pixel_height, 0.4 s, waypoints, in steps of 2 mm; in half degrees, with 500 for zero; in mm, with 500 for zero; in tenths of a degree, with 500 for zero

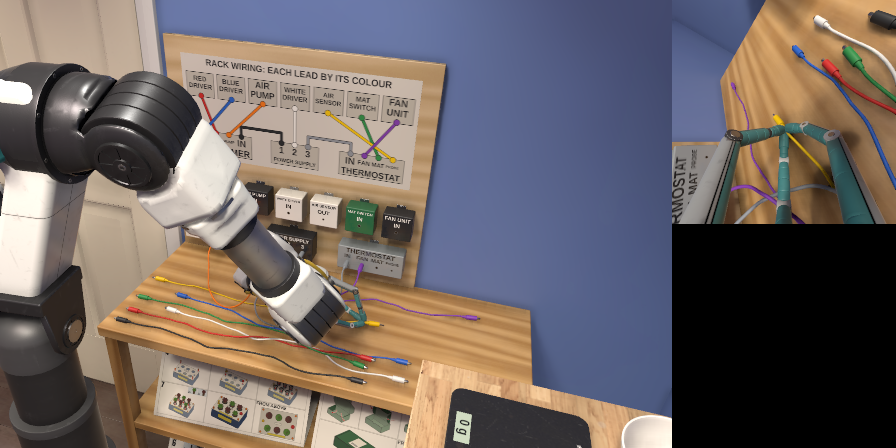R 98 855 1031, 74 67 4, -67 74 -3, 0, tips 0 -4 201, 7 3 202, -6 3 202. Base. Camera 1629, 2 50 87, 100 -4 0

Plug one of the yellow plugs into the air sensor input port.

R358306405500500500527t500522490i474486486m525485486 B500500500
